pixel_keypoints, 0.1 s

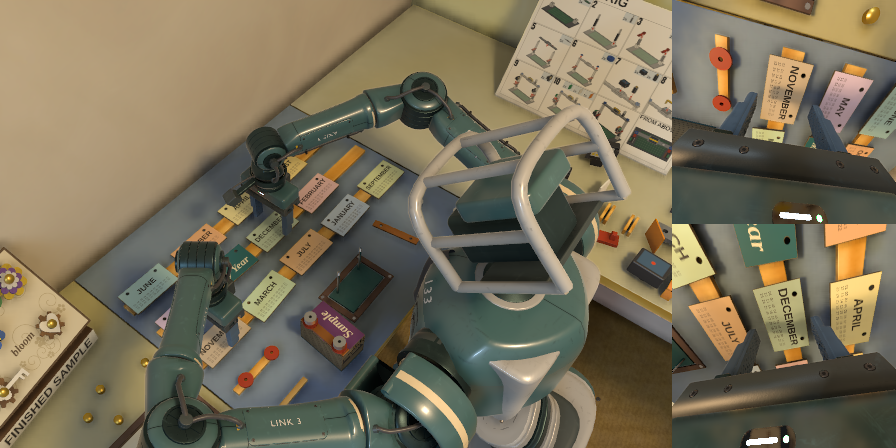R -131 -10 1279, -3 60 80, -80 -49 35, 68. L -213 184 1112, -3 61 79, -79 -49 35, 68. Base. Camera 1055, 3 -61 -79

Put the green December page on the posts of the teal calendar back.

R434444515452516514421485513 L372599500 B500500500
